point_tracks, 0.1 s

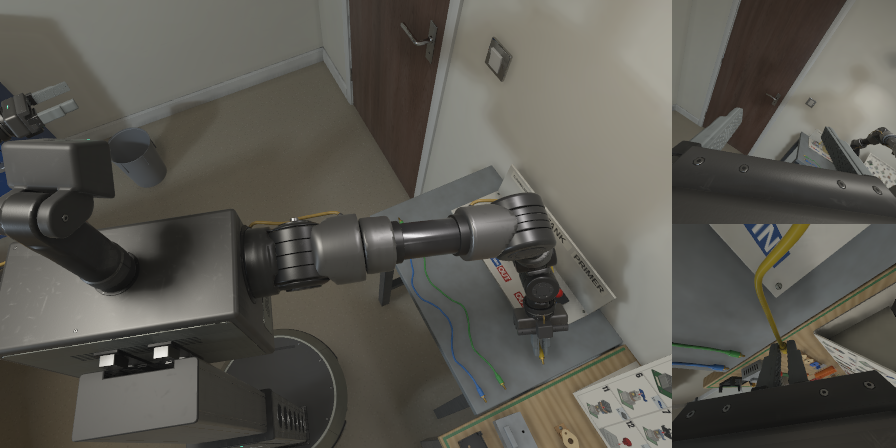R 504 309 1064, 23 87 43, 97 -16 -20, 10. L -586 -277 939, 82 -50 29, 55 52 -65, 110. Base. Camera 1186, -7 -46 -89
0: (538.5, 310.4, 1.012)
1: (533.3, 349.2, 1.067)
2: (546.4, 348.0, 1.061)
10: (8.3, 119.1, 0.904)
11: (69.9, 105.5, 0.897)
12: (61.4, 86.1, 0.982)
base: (0.000, 0.000, 0.000)

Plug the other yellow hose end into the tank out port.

0: (534.9, 297.1, 0.990)
1: (534.1, 328.6, 1.063)
2: (543.3, 329.3, 1.053)
10: (8.0, 119.3, 0.905)
11: (69.7, 105.6, 0.897)
12: (61.2, 86.2, 0.982)
